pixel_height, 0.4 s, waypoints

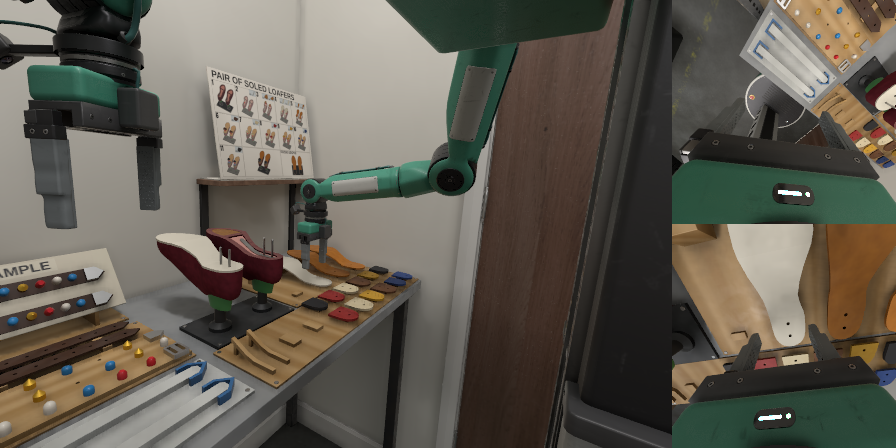R -51 283 933, 0 100 0, 54 0 84, 71. L -227 52 336, 0 100 0, 7 0 100, 110. Base. Camera 353, 1 18 98, 100 -5 0

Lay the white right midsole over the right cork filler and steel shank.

R314263061501500500500 L112205301 B500500500
